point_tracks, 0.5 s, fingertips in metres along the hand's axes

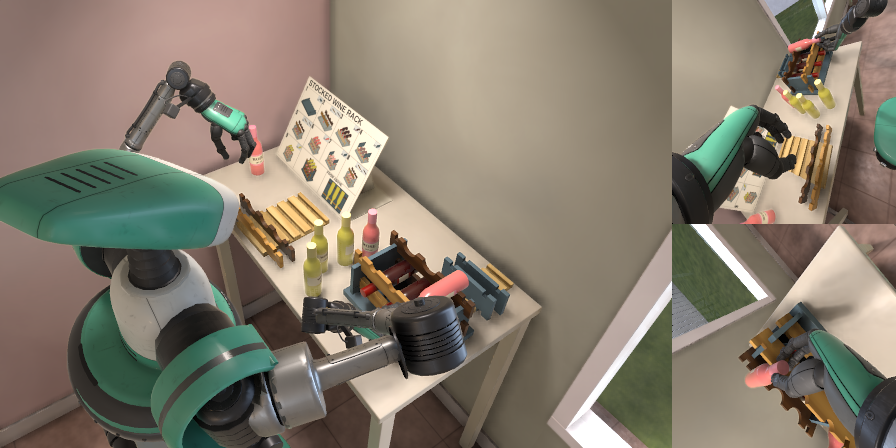R 151 189 1150, 84 -43 34, 22 83 51, 16, tips 19 34 125, 23 67 126, 3 61 122, -10 40 66, -21 39 60. L -246 -165 1270, 0 71 70, -98 -13 12, 26, tips 15 -27 124, 24 -67 125, 6 -67 125, -10 -40 66, -21 -39 59. Base. Camera 1093, 1 -71 -70
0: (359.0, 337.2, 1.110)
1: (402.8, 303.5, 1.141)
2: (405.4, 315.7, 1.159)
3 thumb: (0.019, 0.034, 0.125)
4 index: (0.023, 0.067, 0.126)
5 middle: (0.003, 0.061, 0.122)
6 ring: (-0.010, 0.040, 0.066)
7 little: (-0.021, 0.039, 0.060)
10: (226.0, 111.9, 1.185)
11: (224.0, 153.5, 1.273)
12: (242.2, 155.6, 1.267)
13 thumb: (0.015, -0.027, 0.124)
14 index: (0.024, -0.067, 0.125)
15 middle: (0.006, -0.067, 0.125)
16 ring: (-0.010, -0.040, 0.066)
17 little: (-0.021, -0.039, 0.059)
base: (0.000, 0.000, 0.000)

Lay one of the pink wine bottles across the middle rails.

0: (359.8, 338.3, 1.109)
1: (402.8, 300.3, 1.134)
2: (407.0, 320.7, 1.164)
3 thumb: (0.017, 0.018, 0.124)
4 index: (0.023, 0.077, 0.126)
5 middle: (0.004, 0.075, 0.125)
10: (226.1, 111.8, 1.185)
11: (224.1, 153.4, 1.273)
12: (242.3, 155.6, 1.267)
14 index: (0.024, -0.068, 0.125)
15 middle: (0.006, -0.068, 0.125)
